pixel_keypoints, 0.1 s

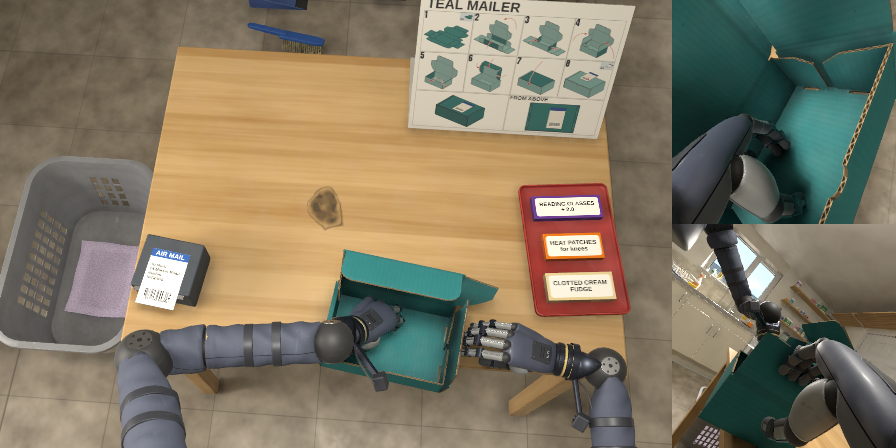R 256 240 1294, -75 10 65, -62 -43 -65, 55, tips 15 11 124, 21 81 125, 4 81 125, -13 82 122, -28 85 109. L 84 219 1392, 1 39 92, -75 62 -25, 55, tips 15 -12 124, 24 -82 125, 6 -82 125, -10 -40 66, -22 -39 60. Base. Camera 2124, -1 -39 -92

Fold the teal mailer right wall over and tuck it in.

R681689503632697504610676501t500499500i500501500m500500500r500500500l500500500 L543645509530682510552653507t505491500i500500500m501498501r500500500l500500500 B500500500
